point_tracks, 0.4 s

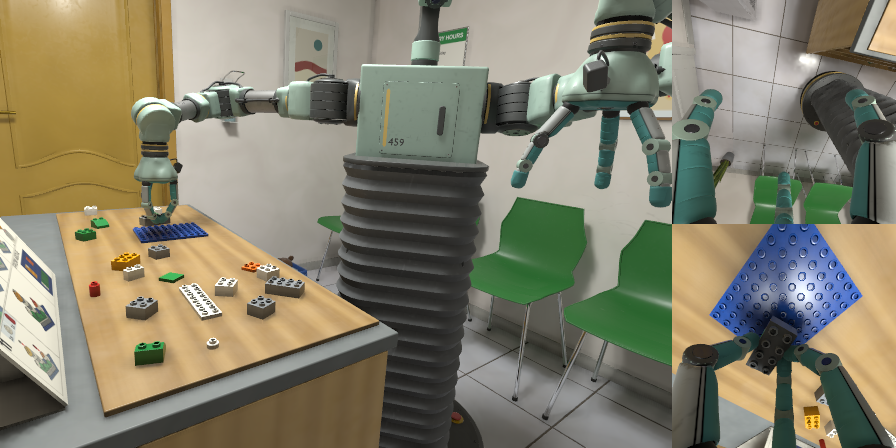R -439 -16 970, -6 97 23, 75 19 -63, 19, tips 0 -39 147, 6 4 146, -6 3 146. L 316 -50 489, -5 97 24, -97 -10 20, 142, tips 0 82 147, 71 -41 147, -71 -41 147. Base. Camera 298, 6 -97 -23
0: (154.9, 167.6, 0.943)
1: (153.5, 215.0, 0.983)
2: (160.9, 218.0, 0.958)
3: (0.000, -0.039, 0.147)
4: (0.006, 0.004, 0.146)
5: (-0.006, 0.003, 0.146)
10: (610.4, 80.3, 0.460)
11: (519.5, 177.1, 0.505)
12: (663.9, 188.0, 0.472)
13: (0.000, 0.082, 0.147)
14: (0.071, -0.041, 0.147)
15: (-0.071, -0.041, 0.147)
base: (0.000, 0.000, 0.000)

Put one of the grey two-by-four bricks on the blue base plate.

0: (176.8, 166.6, 1.015)
1: (177.6, 211.1, 1.053)
2: (180.0, 212.9, 1.034)
3: (0.000, -0.028, 0.144)
4: (-0.006, -0.004, 0.138)
5: (0.006, -0.003, 0.138)
10: (611.0, 80.6, 0.460)
11: (519.7, 177.5, 0.504)
12: (664.3, 188.4, 0.472)
